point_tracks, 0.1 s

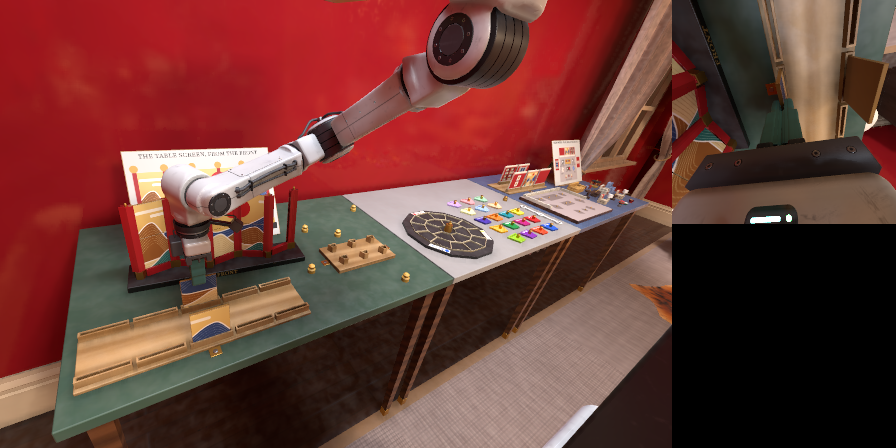R -315 122 704, -13 87 48, 53 47 -71, 4. Base. Camera 570, 13 -87 -47
0: (192.2, 231.6, 0.647)
1: (195.9, 273.5, 0.713)
2: (198.1, 279.8, 0.696)
base: (0.000, 0.000, 0.000)

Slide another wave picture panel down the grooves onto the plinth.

0: (192.0, 230.1, 0.645)
1: (195.9, 272.7, 0.710)
2: (197.7, 277.9, 0.696)
